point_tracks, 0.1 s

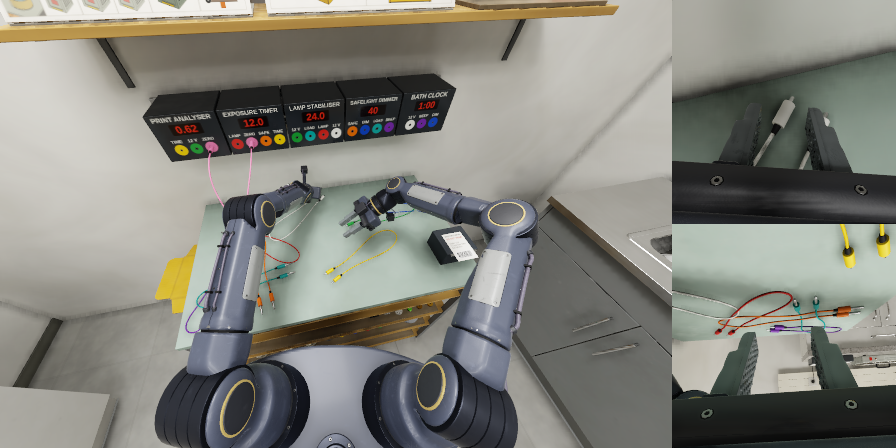R 31 16 788, -76 55 35, 26 74 -62, 43. L -107 -149 1017, 11 -17 98, 99 11 -9, 36. Base. Head 0 50. Camera 740, 0 -64 -77
0: (371.7, 208.0, 0.747)
1: (341.4, 220.9, 0.808)
2: (346.5, 234.5, 0.769)
10: (305.0, 190.9, 0.900)
11: (317.5, 190.8, 1.015)
12: (305.4, 189.6, 1.020)
base: (0.000, 0.000, 0.000)
head: (0.000, 0.871)

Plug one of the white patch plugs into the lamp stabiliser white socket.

0: (371.7, 208.0, 0.747)
1: (341.4, 220.9, 0.808)
2: (346.4, 234.5, 0.769)
10: (305.8, 192.2, 0.912)
11: (317.6, 191.9, 1.027)
12: (306.5, 190.7, 1.032)
